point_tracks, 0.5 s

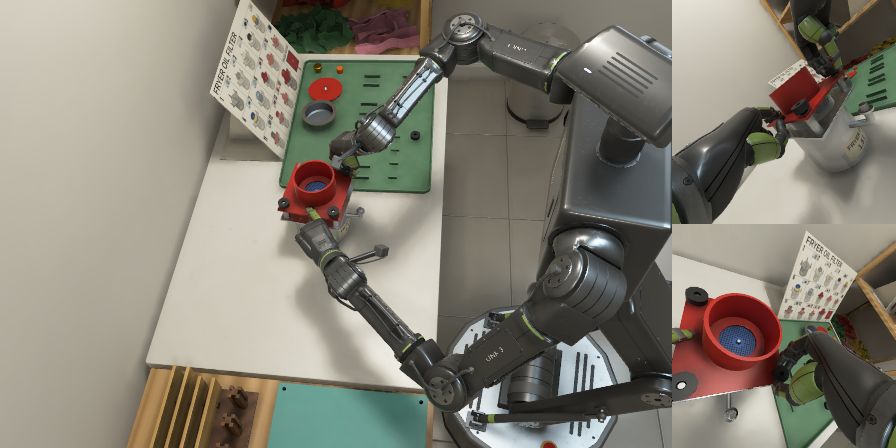R 27 -132 1509, 10 57 81, -65 -58 49, 20, tips 13 29 124, 24 64 125, 6 64 125, -10 40 64, -21 39 58. L -49 30 1466, -20 6 98, 45 89 4, 0, tips 33 -78 95, 28 -110 121, 5 -40 64, -10 -38 58, -22 -37 55. Base. Camera 2087, -9 -57 -82
0: (341.4, 135.4, 1.412)
1: (351.4, 173.6, 1.499)
2: (340.7, 164.8, 1.519)
3: (0.013, 0.029, 0.124)
4: (0.024, 0.064, 0.125)
5: (0.006, 0.064, 0.125)
6: (-0.010, 0.040, 0.064)
7: (-0.021, 0.039, 0.058)
10: (323.5, 233.3, 1.348)
11: (316.2, 239.3, 1.466)
12: (312.3, 231.8, 1.465)
13: (0.033, -0.078, 0.095)
14: (0.028, -0.110, 0.121)
15: (0.005, -0.040, 0.064)
16: (-0.010, -0.038, 0.058)
17: (-0.022, -0.037, 0.055)
base: (0.000, 0.000, 0.000)

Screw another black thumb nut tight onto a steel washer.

0: (340.8, 135.7, 1.411)
1: (344.9, 173.3, 1.502)
2: (345.9, 165.2, 1.516)
3: (0.013, 0.032, 0.123)
4: (0.024, 0.063, 0.125)
5: (0.006, 0.064, 0.124)
6: (-0.010, 0.040, 0.063)
7: (-0.021, 0.039, 0.057)
10: (323.2, 234.5, 1.351)
11: (316.2, 241.0, 1.469)
12: (312.4, 233.5, 1.468)
14: (0.028, -0.103, 0.123)
17: (-0.022, -0.038, 0.055)
